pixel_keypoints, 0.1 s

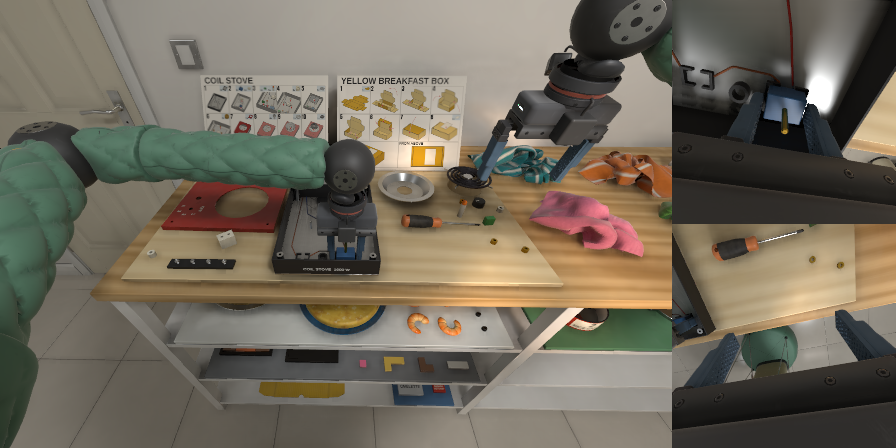R 303 -85 437, 0 65 76, 100 1 -1, 110. L 21 63 576, 0 75 66, 100 1 -2, 47. Base. Camera 475, 0 -75 -66

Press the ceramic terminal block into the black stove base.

R730310502643420501723421501 L510477502524542501493542501
